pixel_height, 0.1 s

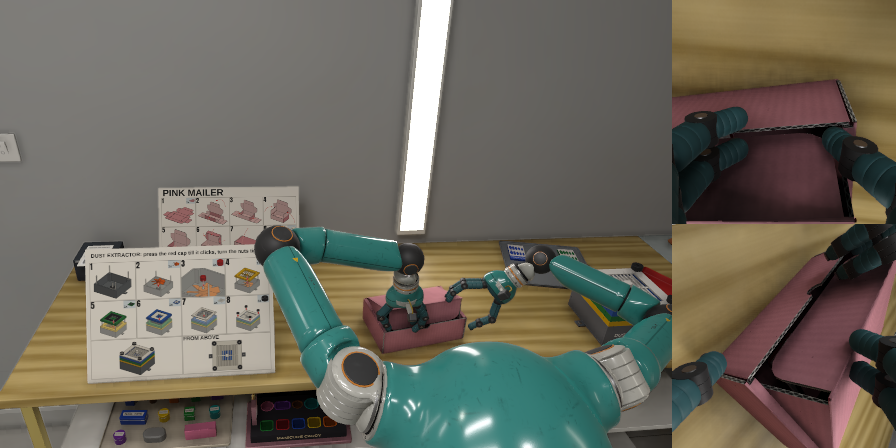R 352 846 1108, -75 66 -6, -65 -71 28, 81, tips 0 -47 146, 12 50 147, -12 51 146. L 190 857 1060, 5 97 22, -99 7 -9, 49, tips 0 34 145, 12 -32 147, -12 -32 147. Base. Camera 944, 1 48 88, 100 -3 0

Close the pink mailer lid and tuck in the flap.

R462312092499500498483t500500500i500491500m500489501 L400324090499500500499t500498500i500504500m500503500 B500500500
